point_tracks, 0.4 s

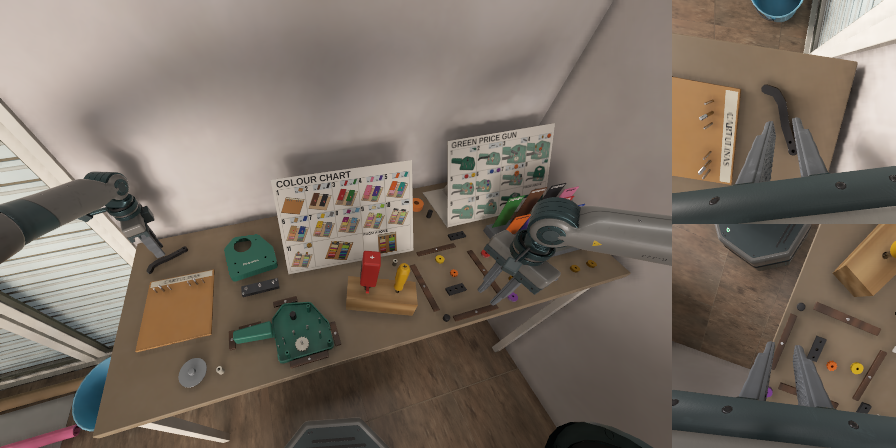R 379 171 683, -3 67 74, -49 -66 58, 27. L -557 80 871, 1 66 75, -54 -63 56, 26. Base. Camera 770, 0 -65 -76
0: (513.5, 265.1, 0.594)
1: (496.9, 300.2, 0.670)
2: (481.4, 284.9, 0.697)
10: (136.6, 223.2, 0.781)
11: (156.1, 243.6, 0.884)
12: (158.7, 253.5, 0.858)
base: (0.000, 0.000, 0.000)

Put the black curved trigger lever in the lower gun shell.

0: (561.6, 249.7, 0.626)
1: (538.3, 285.0, 0.701)
2: (526.7, 269.2, 0.732)
10: (140.2, 227.5, 0.796)
11: (159.0, 246.5, 0.900)
12: (161.5, 256.6, 0.874)
